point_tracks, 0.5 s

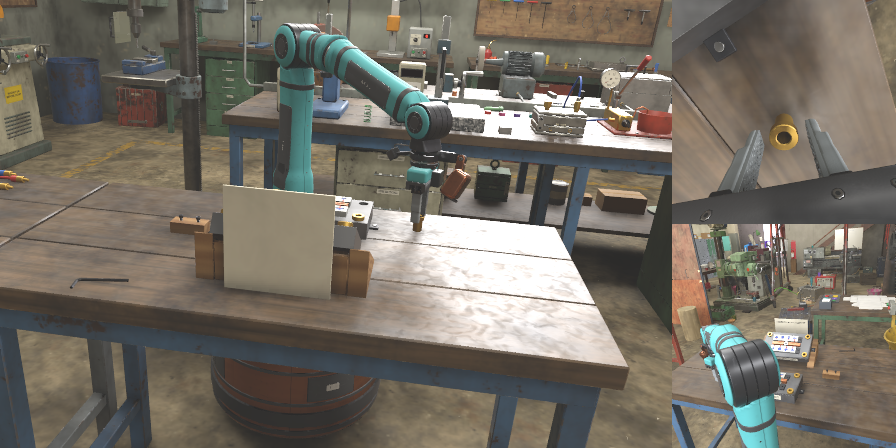R 197 -23 1416, -5 93 36, 40 -31 86, 45. Base. Camera 524, 5 -93 -36
0: (422.8, 164.6, 1.373)
1: (413.6, 217.4, 1.388)
2: (421.3, 209.3, 1.444)
base: (0.000, 0.000, 0.000)

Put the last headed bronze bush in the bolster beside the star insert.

0: (422.8, 165.0, 1.372)
1: (416.2, 214.9, 1.407)
2: (418.6, 212.4, 1.424)
